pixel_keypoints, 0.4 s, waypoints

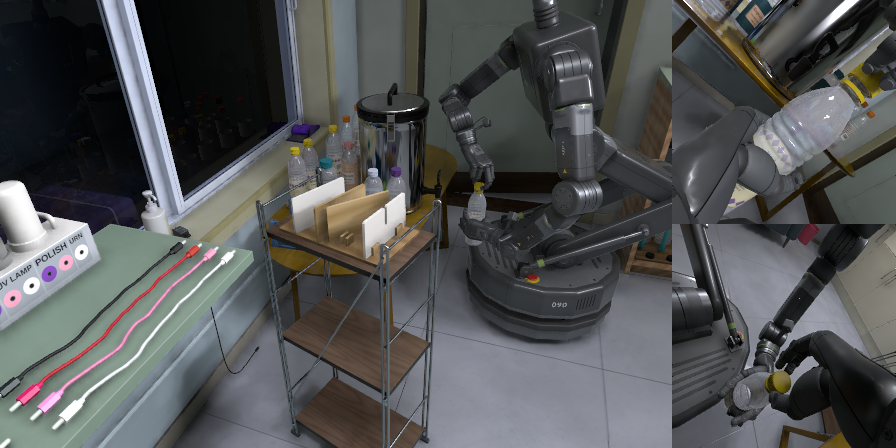R 483 -137 1601, 6 85 52, 45 44 -78, 30, tips 15 25 124, 24 69 125, 6 69 125, -10 42 56, -22 42 51. L 489 -38 1703, 8 -51 86, 100 2 -8, 29, tips 17 -18 124, 24 -72 128, 4 -52 117, -13 -56 119, -28 -89 109. Base. Camera 1278, -6 -86 -51

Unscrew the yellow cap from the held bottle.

R645388500643433502640443498t501497500i500502500m500501500r500498504l500498502 L648508500637483502628484496t500492501i499502499m501503498l502500500 B500500500
